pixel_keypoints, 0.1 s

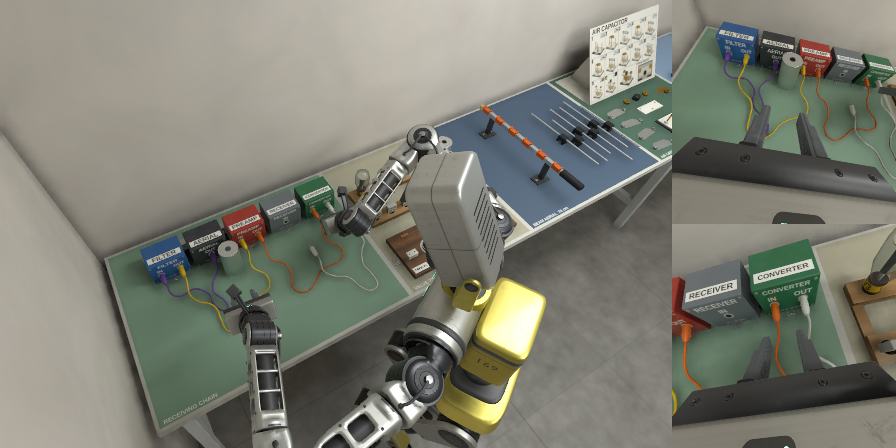R -19 -15 1370, -36 -6 93, 87 -39 31, 34. L -228 183 1099, -35 -23 91, 91 -33 27, 37. Base. Camera 1156, 1 -61 -79

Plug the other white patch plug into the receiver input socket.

R503520479480516479496505480 L416639500 B500500500
